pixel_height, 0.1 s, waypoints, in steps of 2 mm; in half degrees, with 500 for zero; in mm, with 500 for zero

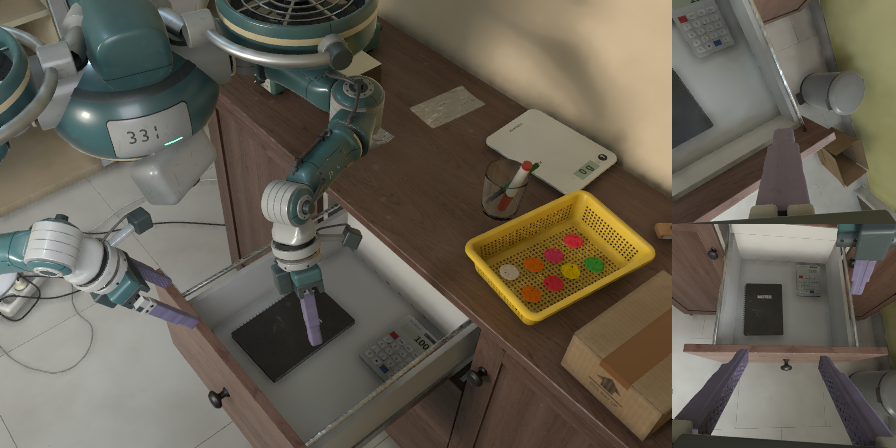R -234 827 606, 45 85 28, 57 -3 -82, 80. L -30 893 589, 15 94 -32, 33 -35 -88, 0. Camera 1757, 0 74 68, 100 0 0

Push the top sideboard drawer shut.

R175300464 L257376411494490533500
